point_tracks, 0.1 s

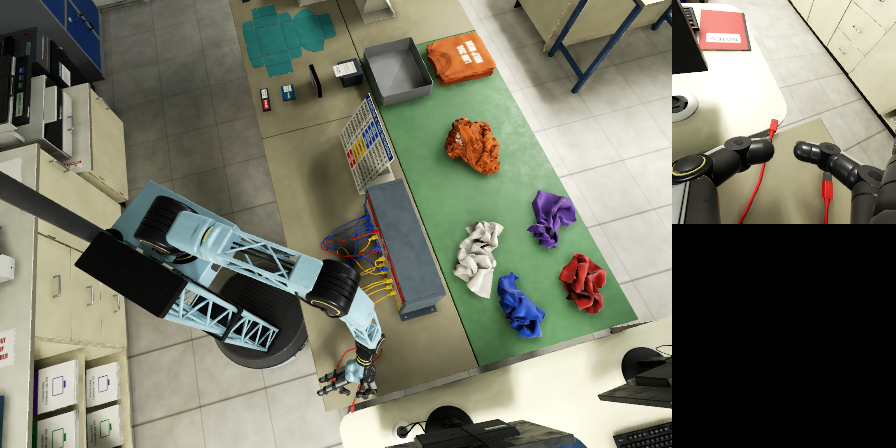R 63 652 1439, -21 89 41, -98 -21 -3, 20, tips 0 -23 158, 30 125 157, 0 21 160, -30 125 157. Camera 1659, -5 -37 -93
0: (358.9, 371.1, 1.390)
1: (356.7, 395.1, 1.440)
2: (346.5, 393.0, 1.438)
3: (0.000, -0.023, 0.158)
4: (0.030, 0.125, 0.157)
5: (0.000, 0.021, 0.160)
6: (-0.030, 0.125, 0.157)

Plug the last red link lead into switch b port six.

0: (361.8, 377.7, 1.404)
1: (357.1, 400.7, 1.455)
2: (347.2, 397.3, 1.456)
6: (-0.030, 0.125, 0.156)
